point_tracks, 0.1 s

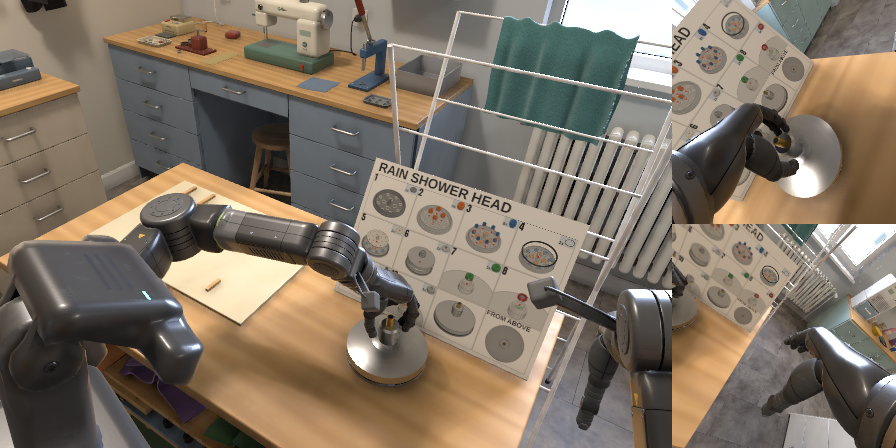R 314 192 597, -4 81 58, 55 -47 69, 96, tips 15 -12 123, 21 106 124, 4 106 125, -13 107 122, -28 104 102. L 97 189 895, -2 82 57, -93 19 -30, 46, tips 15 -16 124, 23 -77 125, 6 -77 125, -10 -40 66, -21 -39 60. Base. Camera 748, 3 -81 -58
0: (632.0, 311.7, 0.527)
1: (584.3, 417.2, 0.557)
2: (602.0, 350.5, 0.637)
3: (0.015, -0.012, 0.123)
4: (0.021, 0.106, 0.124)
5: (0.004, 0.106, 0.125)
6: (-0.013, 0.107, 0.122)
7: (-0.028, 0.104, 0.102)
10: (393.8, 276.8, 0.826)
11: (371.5, 331.5, 0.885)
12: (404.4, 322.1, 0.905)
13: (0.015, -0.016, 0.124)
14: (0.023, -0.077, 0.125)
15: (0.006, -0.077, 0.125)
16: (-0.010, -0.040, 0.066)
17: (-0.021, -0.039, 0.060)
base: (0.000, 0.000, 0.000)

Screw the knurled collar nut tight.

0: (631.8, 311.7, 0.528)
1: (584.3, 417.2, 0.557)
2: (602.0, 350.5, 0.637)
10: (393.8, 277.0, 0.826)
11: (372.9, 331.2, 0.886)
12: (403.0, 322.7, 0.904)
13: (0.015, -0.021, 0.124)
14: (0.023, -0.073, 0.125)
15: (0.006, -0.072, 0.125)
17: (-0.022, -0.039, 0.059)
